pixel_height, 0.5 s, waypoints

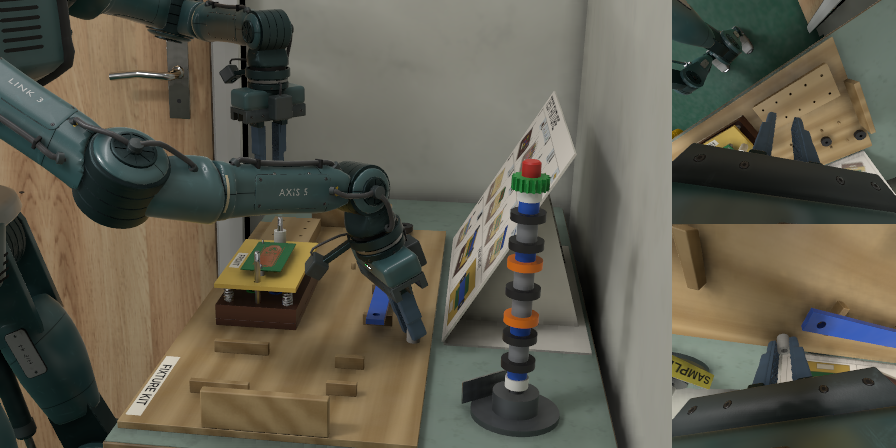R 102 526 1183, 35 93 14, -37 0 93, 16. L -103 401 1532, 0 100 0, 80 0 60, 23. Base. Camera 557, 0 31 95, 100 -1 0

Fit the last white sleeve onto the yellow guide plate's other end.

R381278091500500502493 L268162156500501500500 B500500500
